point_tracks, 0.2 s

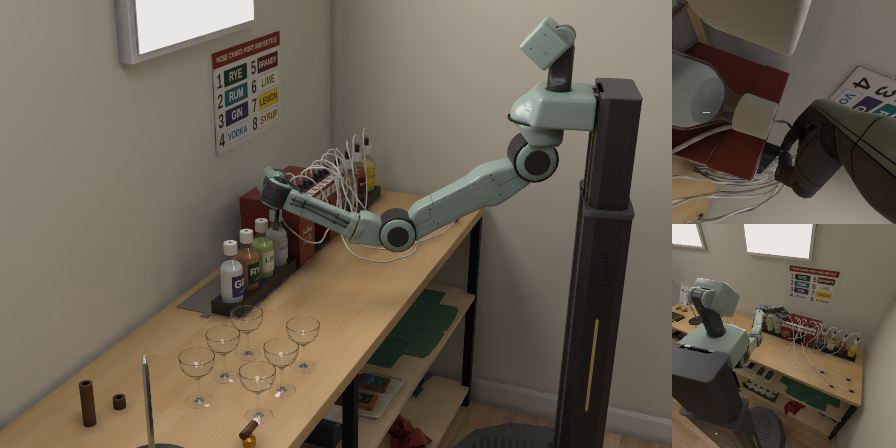R -133 -105 2705, 56 0 83, -78 -34 53, 0, tips 20 45 129, 25 65 131, 9 54 77, -13 51 69. Base. Camera 1125, 0 -93 -37
0: (264.3, 186.1, 2.606)
1: (292.4, 188.5, 2.699)
2: (287.3, 186.3, 2.710)
3: (0.020, 0.045, 0.129)
4: (0.025, 0.065, 0.131)
5: (0.009, 0.054, 0.077)
6: (-0.013, 0.051, 0.069)
base: (0.000, 0.000, 0.000)

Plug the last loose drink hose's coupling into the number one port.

0: (264.1, 187.2, 2.608)
1: (292.4, 189.3, 2.701)
2: (287.3, 187.2, 2.712)
3: (0.023, 0.053, 0.125)
4: (0.027, 0.055, 0.126)
5: (0.008, 0.054, 0.076)
6: (-0.013, 0.051, 0.068)
